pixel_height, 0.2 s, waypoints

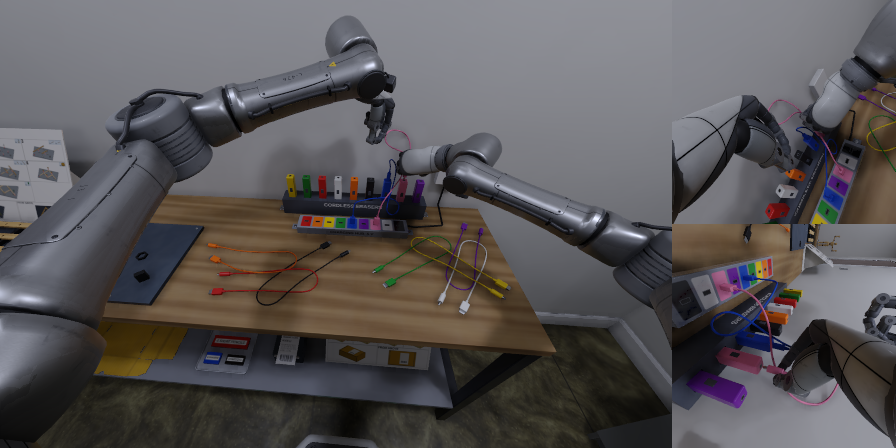R 213 382 661, 6 56 83, -100 3 6, 0, tips 17 39 134, 17 61 136, 7 49 68, -11 46 60. L 104 269 607, 0 100 0, -62 0 -79, 0, tips 19 -45 122, 20 -58 124, 7 -47 74, -11 -45 65. Base. Head 4 42. Camera 557, 0 68 74, 100 0 0

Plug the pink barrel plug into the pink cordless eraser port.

R405169175500500500501t500509497i502489496r500500500 L376141288t500498499i500503498m500500501r500500500 B500500500 E500500
